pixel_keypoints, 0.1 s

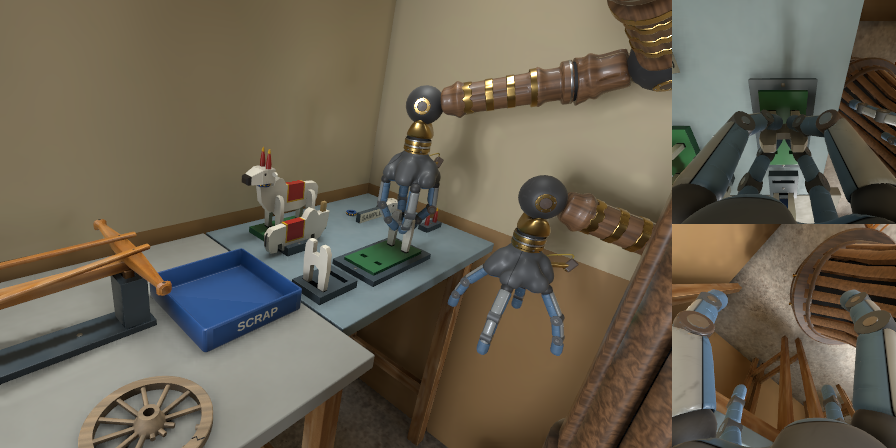R 353 208 860, -11 91 39, -63 24 -74, 195, tips 0 -110 179, 109 0 179, 0 109 179, -109 0 179. L 162 1 984, -11 92 38, 99 10 5, 17, tips 0 19 178, 17 1 178, -1 -17 178, -17 -1 178. Base. Camera 1273, 11 -91 -39

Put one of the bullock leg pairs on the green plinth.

R679572500678615500646679500t500500500 L574428500573500500557498500t500503500i503500500m500497500r498500500 B500500500
